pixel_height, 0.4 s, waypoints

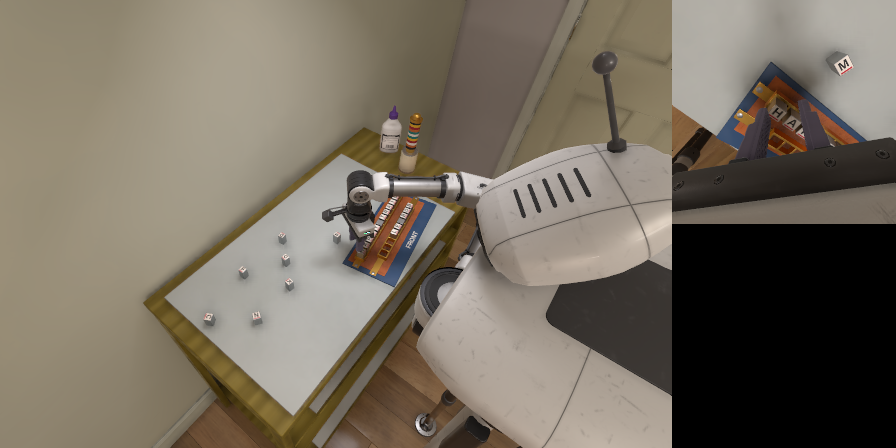R 69 880 680, 1 100 0, -40 0 92, 33. Base. Camera 967, 1 76 65, 100 -1 0

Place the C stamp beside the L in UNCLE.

R321257087500564501500 B500500500
